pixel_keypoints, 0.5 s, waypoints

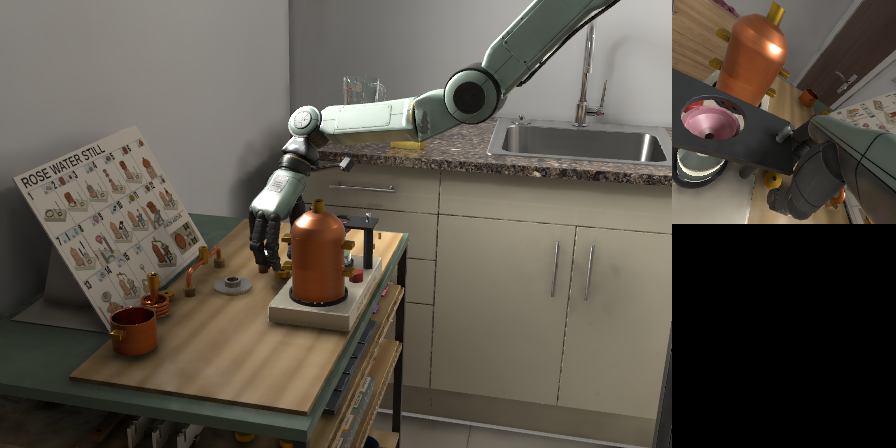R -105 63 1597, 0 94 33, -57 27 -78, 43, tips 19 25 149, 31 87 150, 8 87 150, -13 49 79. Base. Camera 1504, 1 -94 -33

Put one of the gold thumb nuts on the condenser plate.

R445478505455557503437571506t500500500i500499500m500499500r500500500 B500500500
